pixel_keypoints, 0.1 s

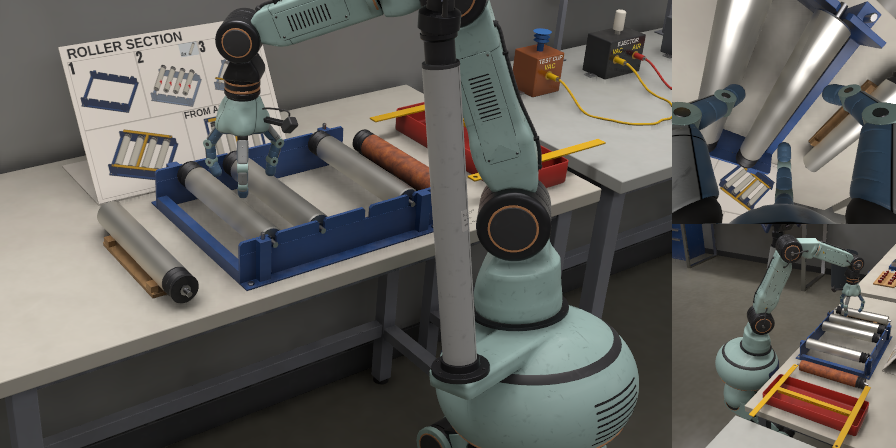R -159 -83 1830, -3 87 49, -83 25 -50, 88, tips 0 -52 146, 45 26 146, -45 26 146. Base. Camera 953, 4 -88 -48

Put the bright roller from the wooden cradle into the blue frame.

R379344480410431482350453479t500500500i500501500m500500500 B500500500
